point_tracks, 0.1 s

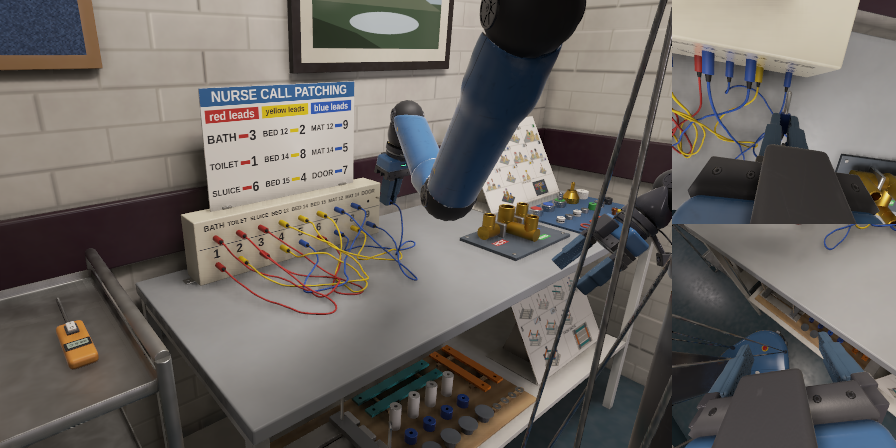R 444 91 874, -68 67 29, 5 -34 94, 94. L 136 -66 1217, -15 85 51, 80 -20 57, 13. Base. Camera 1269, 0 -94 -35
0: (626.2, 228.8, 0.840)
1: (584.9, 285.8, 0.821)
2: (559.2, 258.9, 0.927)
10: (396.9, 155.4, 1.156)
11: (391.7, 196.7, 1.226)
12: (382.5, 198.8, 1.208)
base: (0.000, 0.000, 0.000)

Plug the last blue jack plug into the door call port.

0: (626.2, 228.8, 0.840)
1: (584.9, 285.9, 0.821)
2: (559.1, 258.9, 0.927)
10: (391.8, 158.9, 1.172)
11: (385.0, 199.6, 1.240)
12: (379.5, 201.0, 1.228)
